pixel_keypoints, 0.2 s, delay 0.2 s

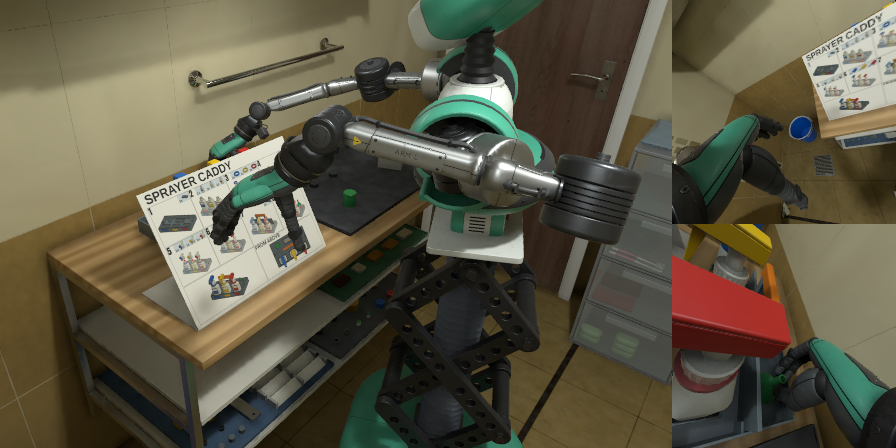R -319 -127 1599, -9 86 50, -92 12 -36, 13, tips 14 32 124, 24 61 125, 6 59 125, -10 42 56, -22 42 51. L -112 20 852, -3 86 51, 96 17 -21, 96, tips 15 12 123, 21 -106 124, 4 -106 125, -12 -107 122, -28 -104 102. Base. Camera 797, 4 -85 -52

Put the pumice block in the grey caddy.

R388366495396425497380426494t501494500i500506500m500508500r500498509l501498507 L423412500
